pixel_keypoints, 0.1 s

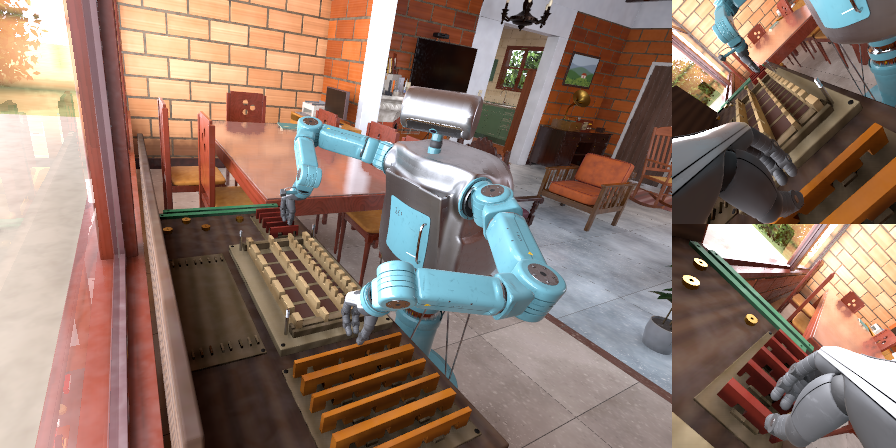R -170 -15 1321, -13 91 40, -46 -41 79, 15, tips 15 32 124, 24 62 125, 6 62 125. L 44 238 800, -13 91 40, 45 41 -79, 16, tips 15 -31 124, 24 -62 125, 7 -63 125. Base. Camera 586, 13 -91 -40

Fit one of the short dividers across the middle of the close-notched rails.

R454452506452501509450496503t500500500i500499500m500499500 L528593500t500500500i499499500m500500499 B500500500
